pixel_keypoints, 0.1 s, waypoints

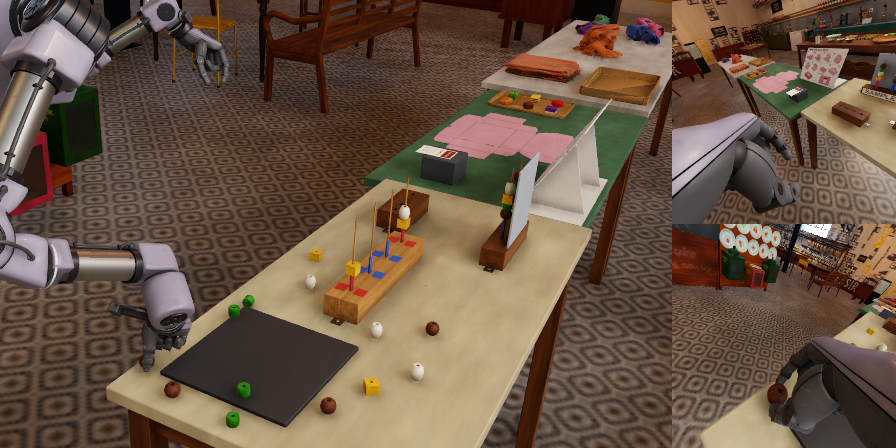R -342 246 1392, -30 87 39, 1 -41 91, 12, tips 15 27 124, 22 65 126, 5 44 74, -11 40 66, -27 38 59. L -316 -377 1971, 17 98 13, -70 22 -68, 18, tips 15 -24 124, 22 -69 126, 5 -44 74, -11 -40 66, -27 -38 59. Base. Camera 857, 6 -90 -43

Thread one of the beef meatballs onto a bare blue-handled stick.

R329605496314691500316682492t501507498i499492498m500500494r500500496l500500497 L369213500371285499385282501t500499500i500500500m500500500r500500499l500500500 B500500500
